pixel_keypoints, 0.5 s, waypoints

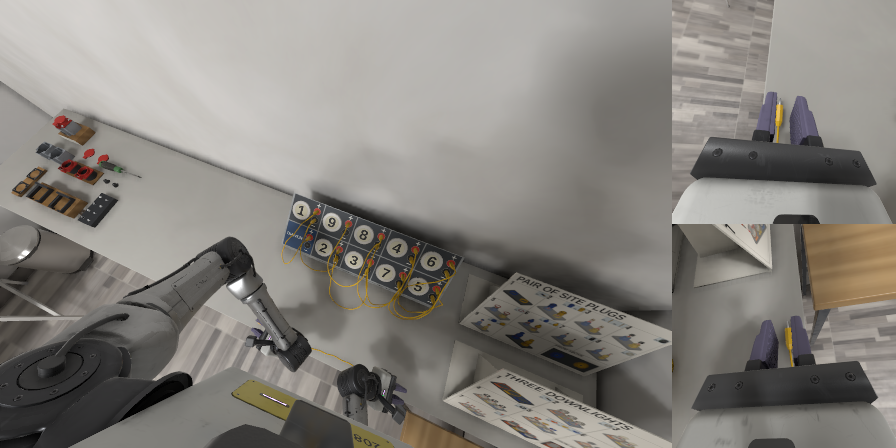R 189 513 703, 80 46 39, -36 88 -31, 20. L -251 340 770, -77 -15 61, 42 -85 32, 20. Base. Head 20 69. Camera 913, 0 -36 -93

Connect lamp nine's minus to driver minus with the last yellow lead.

R531732553562737538558757537 L449673549428641537423659537 B500500500 E501500
